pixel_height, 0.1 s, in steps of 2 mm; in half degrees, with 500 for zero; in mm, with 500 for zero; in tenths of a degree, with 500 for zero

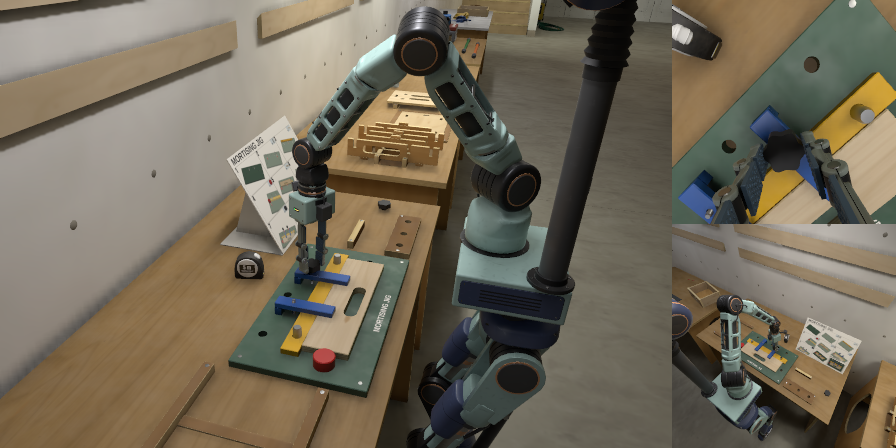R -44 690 1113, 0 100 0, 71 0 70, 40. Base. Camera 1615, 1 47 88, 100 -2 0

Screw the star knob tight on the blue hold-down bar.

R311259463500554500491 B500500500
